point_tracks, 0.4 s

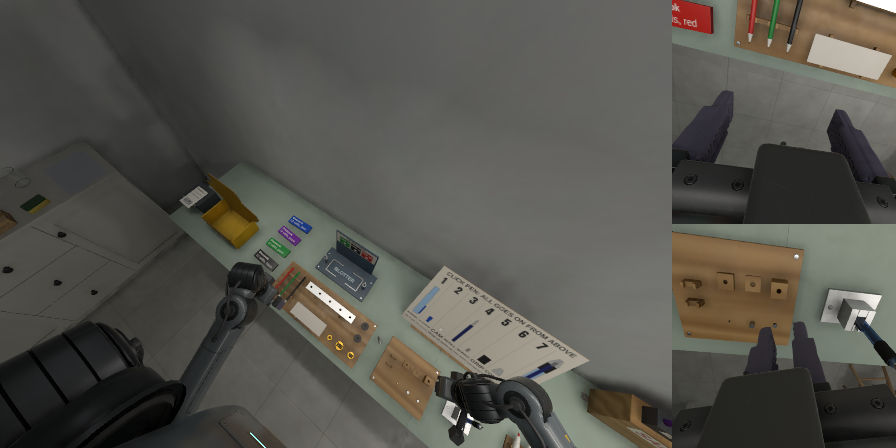R 320 493 666, 0 53 85, 94 28 -17, 20. L -222 238 739, 0 50 86, 84 47 -28, 94. Base. Camera 969, 0 -50 -86
0: (461.9, 393.3, 0.564)
1: (435.6, 385.9, 0.670)
2: (449.3, 391.4, 0.663)
10: (256.6, 285.6, 0.635)
11: (280.9, 305.1, 0.723)
12: (254.8, 285.7, 0.754)
base: (0.000, 0.000, 0.000)

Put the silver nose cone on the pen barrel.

0: (426.4, 364.1, 0.625)
1: (407.8, 364.1, 0.727)
2: (420.3, 365.7, 0.724)
10: (256.5, 285.5, 0.635)
11: (280.8, 305.0, 0.723)
12: (254.8, 285.6, 0.755)
